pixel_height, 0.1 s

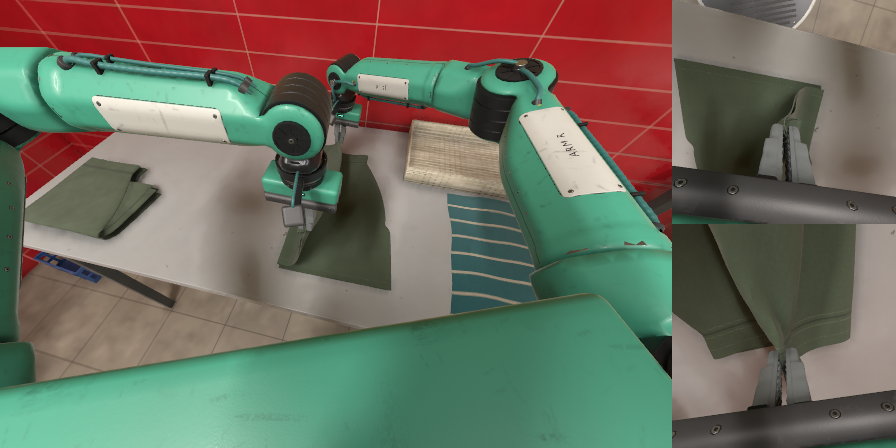R 12 463 675, -5 98 17, -98 -9 20, 6. L -56 353 254, -6 100 2, -98 -7 19, 4. Base. Head -9 54. Camera 549, 0 82 58, 100 0 0

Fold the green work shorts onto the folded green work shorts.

R341139080501500508499 L317228180501500506496 B500500500 E500500
